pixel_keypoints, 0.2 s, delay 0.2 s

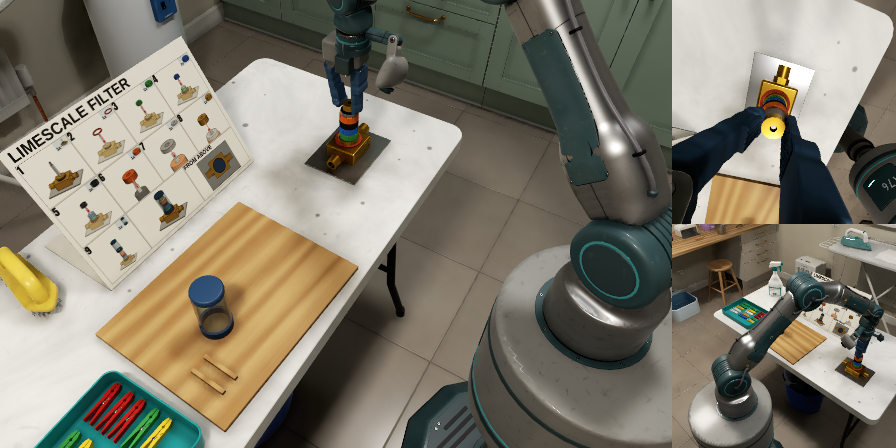R 39 -248 1182, 4 67 74, 84 37 -39, 25. Base. Camera 876, 0 -65 -76

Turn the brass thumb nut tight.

R513246498512317500514332493 B500500500
